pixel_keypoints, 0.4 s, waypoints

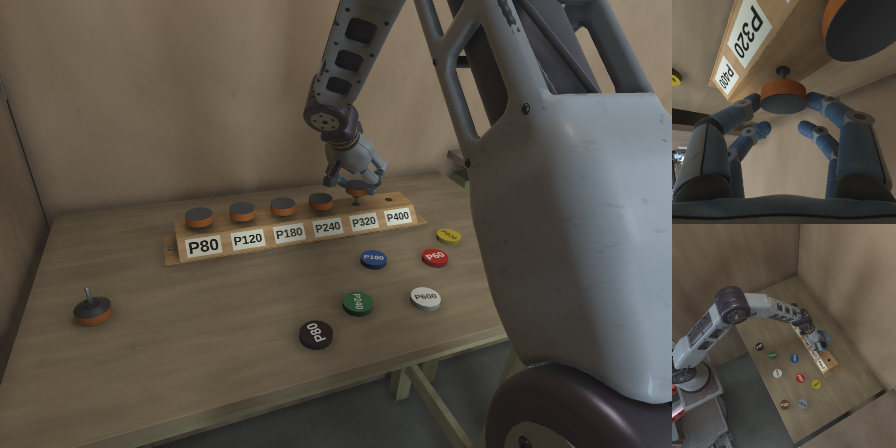R 53 -97 909, 25 40 88, -88 -28 38, 46, tips 19 -31 147, 18 31 147, -18 24 146, -18 -24 146. Camera 465, 6 -86 -50

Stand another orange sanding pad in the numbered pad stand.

R510391504533441507513433501t500504499i500493499m500501501r500499500
